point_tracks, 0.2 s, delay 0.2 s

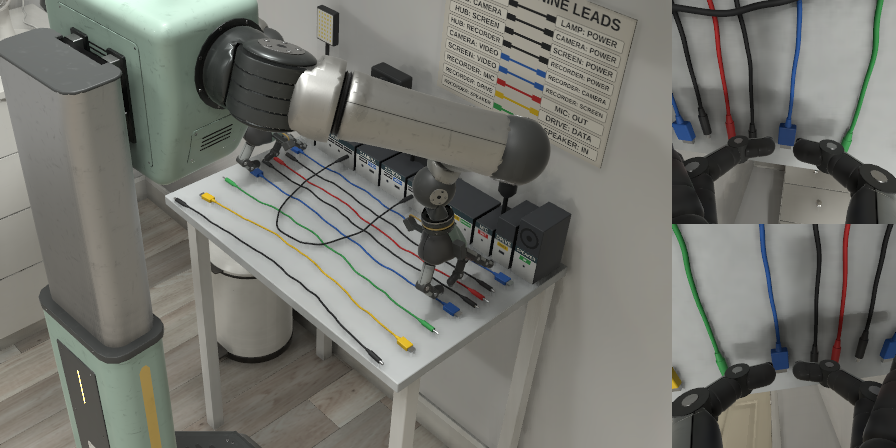R 209 124 1678, 16 81 56, 74 -47 48, 14, tips 0 -16 128, 23 103 129, 0 15 130, -23 101 131. L -168 -138 2007, -6 66 75, -74 47 -48, 15, tips 0 17 129, 23 -103 129, 0 -15 131, -23 -100 132. Base. Camera 1156, 2 -79 -61
0: (439.0, 237.4, 1.610)
1: (438.5, 292.5, 1.670)
2: (450.6, 283.6, 1.686)
3: (0.000, -0.016, 0.128)
4: (0.023, 0.103, 0.129)
5: (0.000, 0.015, 0.130)
6: (-0.023, 0.101, 0.131)
10: (261.1, 123.2, 1.917)
11: (255.4, 166.0, 1.998)
12: (267.3, 159.3, 2.015)
13: (0.000, 0.017, 0.129)
14: (0.023, -0.103, 0.129)
15: (0.000, -0.015, 0.131)
16: (-0.023, -0.100, 0.132)
base: (0.000, 0.000, 0.000)

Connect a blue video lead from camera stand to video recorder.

0: (437.1, 254.2, 1.635)
1: (436.7, 307.8, 1.694)
2: (448.8, 298.7, 1.711)
6: (-0.023, 0.104, 0.128)
10: (261.8, 139.0, 1.941)
11: (256.2, 180.6, 2.022)
12: (268.0, 173.8, 2.039)
15: (0.000, -0.015, 0.130)
16: (-0.023, -0.103, 0.129)
